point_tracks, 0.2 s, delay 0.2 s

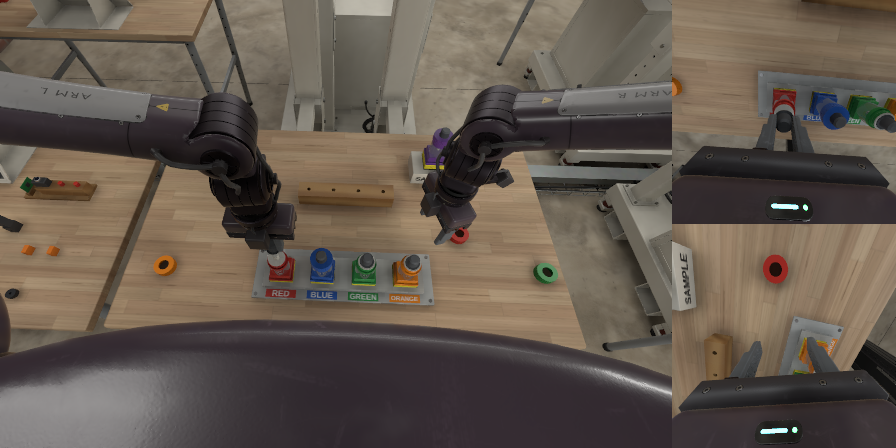R 208 2 642, 0 47 88, 26 85 -46, 64. L -125 40 585, 0 47 88, 100 4 -2, 21. Base. Head 2 62. Camera 694, 0 -47 -88
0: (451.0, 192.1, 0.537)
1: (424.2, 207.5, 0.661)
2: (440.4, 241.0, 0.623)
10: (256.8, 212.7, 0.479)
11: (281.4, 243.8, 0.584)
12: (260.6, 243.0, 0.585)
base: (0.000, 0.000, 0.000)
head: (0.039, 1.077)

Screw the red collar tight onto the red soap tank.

0: (476.2, 196.0, 0.584)
1: (442.2, 211.3, 0.707)
2: (467.7, 238.7, 0.673)
10: (259.1, 215.6, 0.476)
11: (278.1, 246.2, 0.582)
12: (267.9, 245.8, 0.582)
